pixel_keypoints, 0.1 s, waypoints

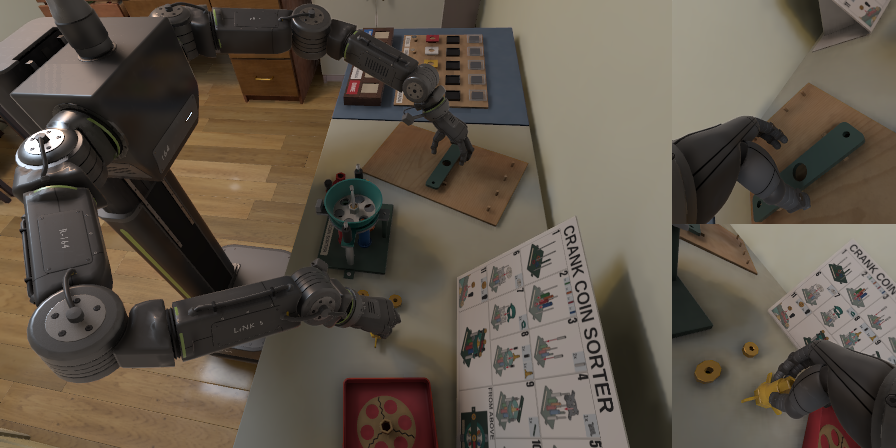R 78 191 702, 10 59 80, 99 -12 -4, 14, tips 13 27 104, 20 51 104, 6 54 105, -8 34 49, -18 33 44. L 293 -178 946, 12 60 79, -83 -38 41, 66, tips 12 0 104, 20 -78 105, 5 -78 105, -9 -34 55, -18 -33 50. Base. Camera 1556, -10 -59 -80

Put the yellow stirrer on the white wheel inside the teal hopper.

R534566461531614466542612467t501519493i498492497m499489496r500500499l501500501 L617339500596389500627404500t500500500i500500500m500500500r500500499l500500500 B500500500
